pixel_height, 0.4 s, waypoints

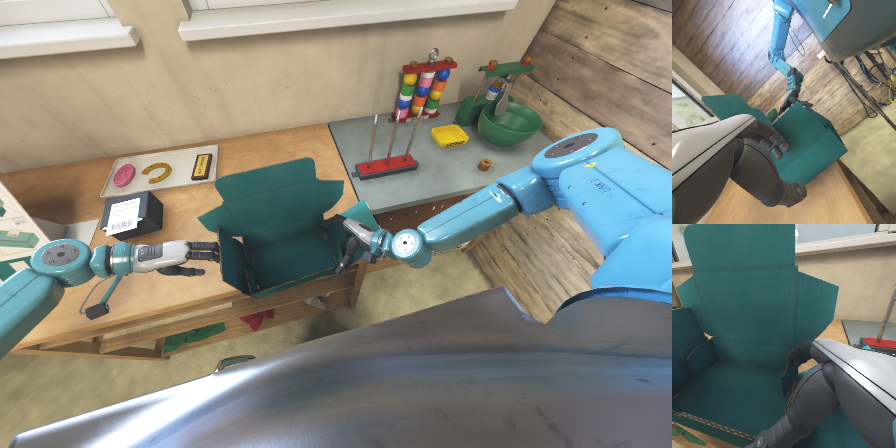R -13 544 280, -67 73 -14, -27 -7 96, 96, tips 22 -27 114, 23 115 118, 4 115 120. L -299 502 208, 39 91 16, -84 42 -33, 49, tips 15 -15 124, 21 -79 125, 4 -78 126. Base. Head -15 57. Camera 609, 0 84 54, 100 0 0

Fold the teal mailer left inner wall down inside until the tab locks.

R331245060502500500500t493505502i498495503m500496502 L209264107500500500501t500500500i500500500m500500499
